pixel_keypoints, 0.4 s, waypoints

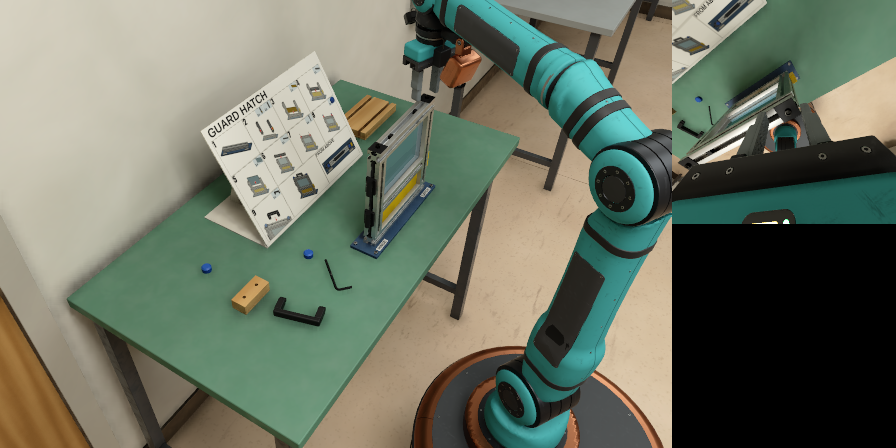R 196 -293 1317, 0 73 68, 78 -43 46, 45. Camera 977, 0 -73 -68

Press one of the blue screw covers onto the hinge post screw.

R542230429530323428549301440
